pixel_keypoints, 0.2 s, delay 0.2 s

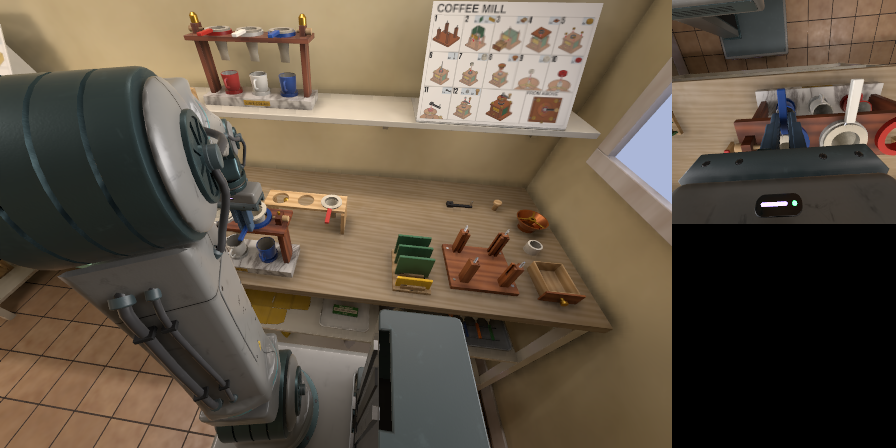R -221 4 621, 0 70 72, -99 -8 8, 10. Base. Head -83 46. Camera 1532, 0 -70 -72

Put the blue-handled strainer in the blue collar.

R398450522416507519407506518 B500500500
